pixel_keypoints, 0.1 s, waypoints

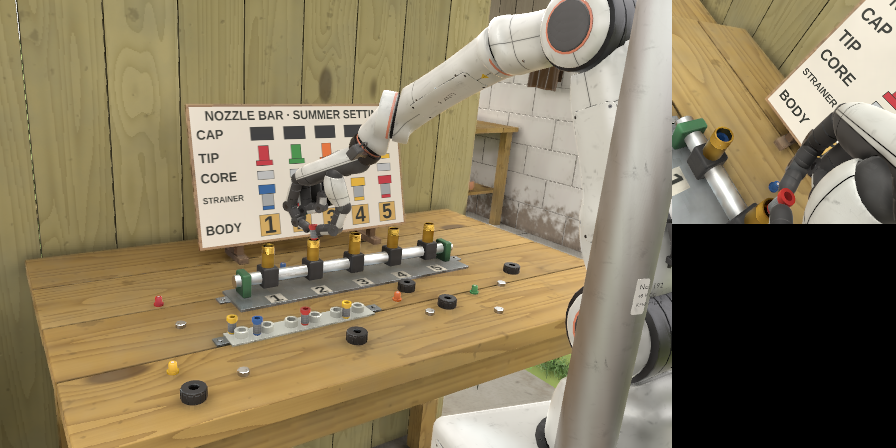R -46 20 1173, -11 94 32, -85 -25 46, 3, tips 25 48 154, 26 82 157, 9 64 89, -14 61 80, -31 59 73. Base. Camera 467, 5 -96 -29

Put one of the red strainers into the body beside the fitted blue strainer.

R483436503480522504473520502t500500500i500500499m500500500r500500500l501500500 B500500500
